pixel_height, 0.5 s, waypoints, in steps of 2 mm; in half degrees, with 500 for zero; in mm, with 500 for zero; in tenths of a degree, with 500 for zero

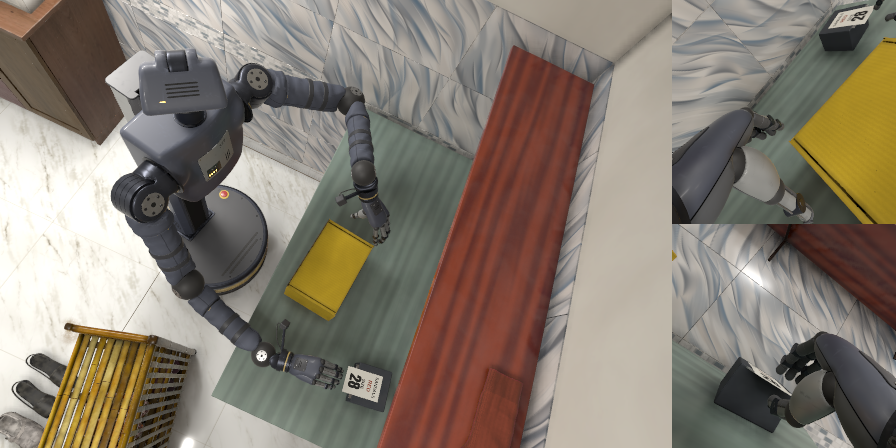R 241 1306 19, 83 50 -25, 48 -86 -13, 28, tips 15 25 124, 21 68 126, 4 68 125, -12 68 122, -28 71 109. L 324 1210 452, -3 100 -6, -67 2 74, 96, tips 15 12 123, 21 -105 125, 4 -106 125, -13 -107 121, -28 -104 103. Base. Camera 2190, 17 92 35, 98 -18 0

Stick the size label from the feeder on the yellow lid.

R336374438500500496501t500500500i500500499 L364228490t499499501i500499500m500500500r500500500l500498499 B500500500
